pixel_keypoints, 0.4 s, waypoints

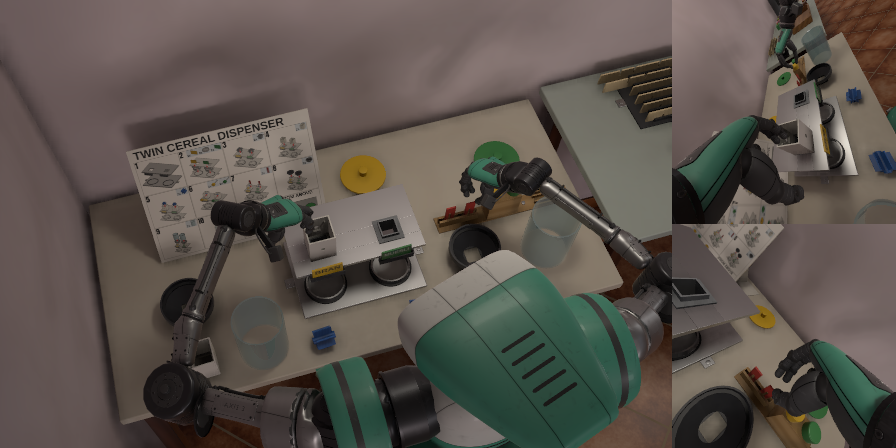R 318 -66 1826, -4 49 87, -62 -70 36, 15, tips 15 32 124, 24 61 125, 7 62 125, -10 40 66, -21 39 59. L -97 31 1644, 1 48 87, -77 56 -31, 73, tips 15 -3 124, 23 -91 125, 6 -91 125, -10 -41 66, -21 -39 60. Base. Camera 2464, -2 -50 -86

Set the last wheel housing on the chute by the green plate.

R647413500t500500500i500499500m500500500r500500500l500500500 L405534494401604490423545499t500500500i500500500m500500500l500500500 B500500500
